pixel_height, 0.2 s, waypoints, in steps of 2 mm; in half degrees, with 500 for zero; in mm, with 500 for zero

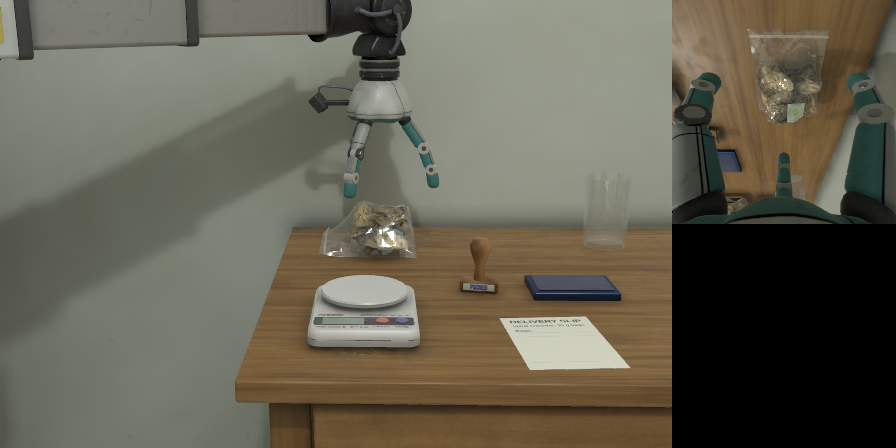R 61 252 1234, -1 100 0, 53 0 85, 142, tips 0 -82 147, 71 41 147, -71 41 147. Camera 1117, 0 25 97, 100 1 0

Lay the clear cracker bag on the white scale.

R379178432500500500500
